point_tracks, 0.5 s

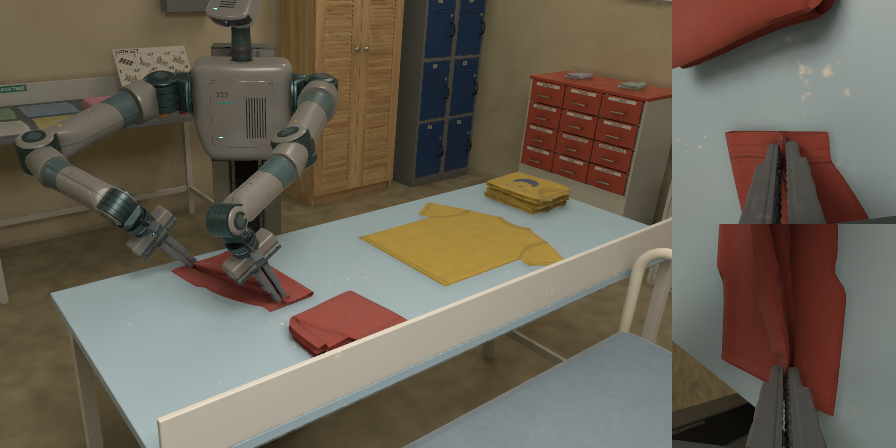R -385 96 1670, 49 53 69, -59 79 -19, 4. L -138 168 1519, 37 68 63, -68 66 -32, 6. Base. Camera 779, 3 -92 -39
0: (157.0, 235.8, 1.587)
1: (191.1, 255.9, 1.672)
2: (185.5, 263.1, 1.668)
10: (254.8, 261.1, 1.443)
11: (273.3, 297.2, 1.515)
12: (281.1, 289.6, 1.523)
base: (0.000, 0.000, 0.000)

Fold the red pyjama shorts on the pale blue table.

0: (158.7, 232.0, 1.586)
1: (195.5, 248.9, 1.673)
2: (184.5, 262.8, 1.665)
10: (257.5, 257.6, 1.444)
11: (272.3, 296.8, 1.513)
12: (286.1, 283.5, 1.528)
